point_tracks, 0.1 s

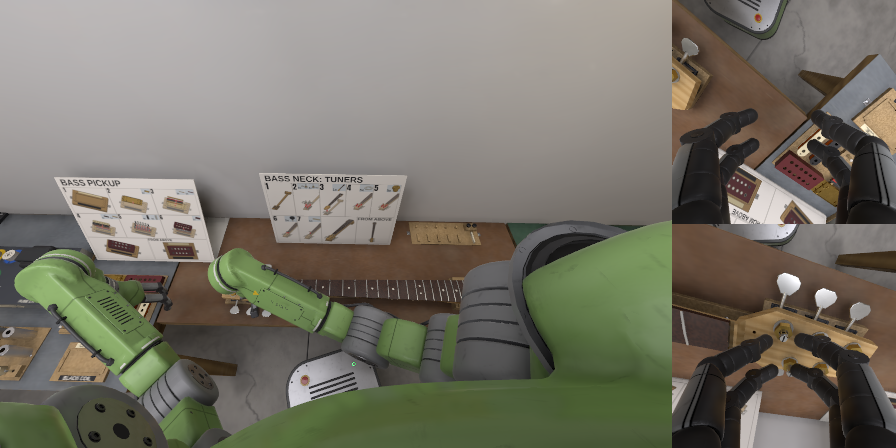R -224 189 732, -6 37 93, -96 24 -15, 21, tips 18 -19 146, 18 19 146, -18 14 144, -18 -14 145. L -492 229 642, 0 54 84, -78 53 -34, 55, tips 19 36 147, 18 -36 147, -18 -36 147, -18 35 147. Base. Head -16 57. Camera 798, 0 -54 -84
0: (250.1, 279.8, 0.620)
1: (267.6, 283.9, 0.735)
2: (253.8, 287.6, 0.728)
3: (0.018, -0.019, 0.146)
4: (0.018, 0.019, 0.146)
5: (-0.018, 0.014, 0.144)
6: (-0.018, -0.014, 0.145)
10: (114.3, 296.4, 0.541)
11: (134.0, 319.0, 0.629)
12: (163.6, 300.5, 0.655)
13: (0.019, 0.036, 0.147)
14: (0.018, -0.036, 0.147)
15: (-0.018, -0.036, 0.147)
16: (-0.018, 0.035, 0.147)
base: (0.000, 0.000, 0.000)
head: (-0.279, 0.995)

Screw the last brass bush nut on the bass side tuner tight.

0: (251.5, 278.8, 0.623)
1: (263.6, 282.1, 0.739)
2: (252.1, 292.2, 0.722)
3: (0.018, -0.018, 0.146)
4: (0.018, 0.020, 0.147)
5: (-0.018, 0.019, 0.146)
6: (-0.018, -0.019, 0.146)
10: (114.4, 296.3, 0.542)
11: (134.1, 318.9, 0.630)
12: (163.5, 300.4, 0.655)
14: (0.018, -0.035, 0.146)
